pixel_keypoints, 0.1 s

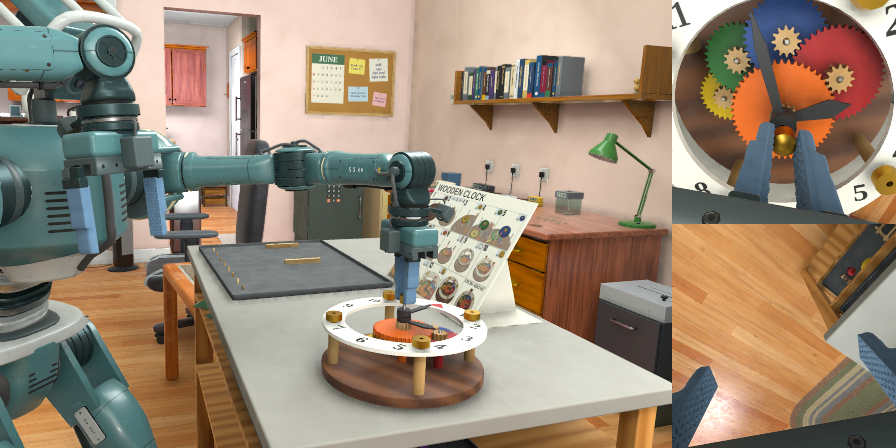R -252 12 703, 9 99 13, 36 -16 92, 110. L 117 118 985, -2 98 18, 40 18 -90, 17. Base. Camera 424, 3 -98 -17

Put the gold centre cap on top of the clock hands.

R276363500 L570504502571611510565606495 B500500500
